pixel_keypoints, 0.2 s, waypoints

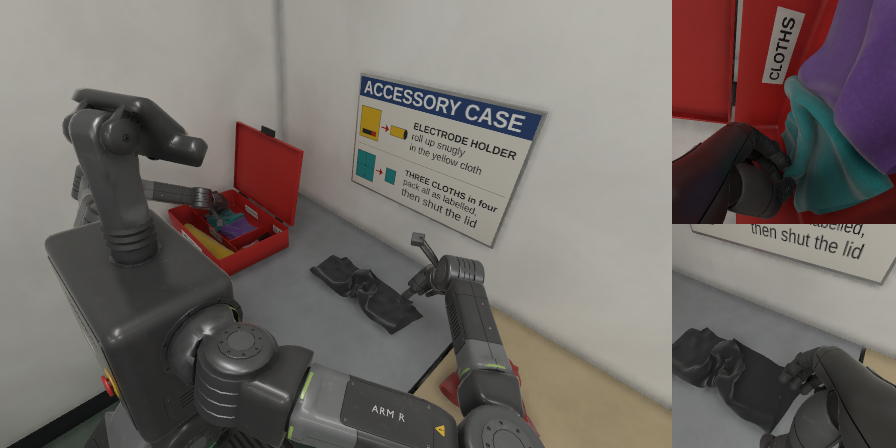R 183 169 823, -52 59 62, 57 -30 77, 60, tips 14 9 124, 21 84 125, 4 84 125, -13 85 122, -28 87 109. L -503 -46 1342, -54 39 74, -60 44 -67, 0, tips 15 -45 121, 22 -56 125, 4 -54 124, -12 -52 121, -28 -54 109. Base. Camera 1559, 5 -83 -55

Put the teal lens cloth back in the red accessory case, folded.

R605562500563610496578586503t500500500i500500500m500500500r500500500l500500500 L386461497t502489496i499510496m500501500r500500500l500501500 B500500500
